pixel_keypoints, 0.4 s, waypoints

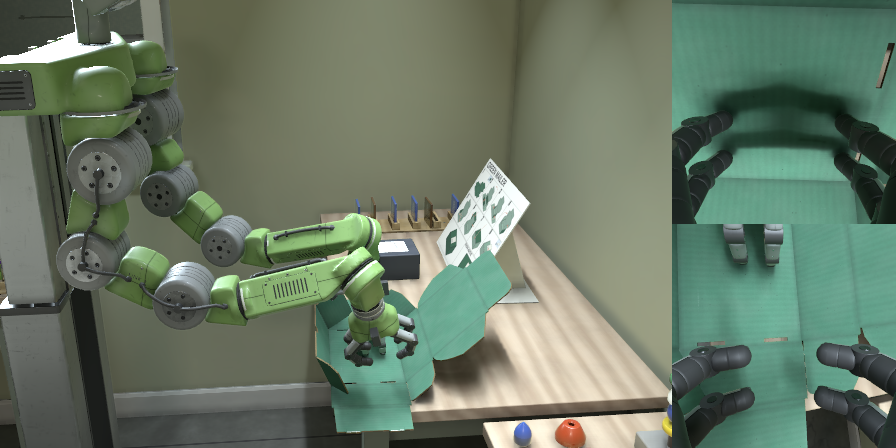R 96 256 1431, 23 67 70, 97 -23 -10, 45, tips 18 -30 130, 18 31 131, -18 31 130, -18 -31 131. L 81 256 1631, 12 94 33, -4 -33 94, 81, tips 18 48 146, 18 -49 147, -18 -52 147, -18 52 147. Base. Camera 1599, -2 -94 -34

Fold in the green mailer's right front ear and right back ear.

R547677477553696498581723474t500500500i500500500m500501500r500500500 L528604502531656508536695496t500505501i500484500m500500500r500500500 B500500500
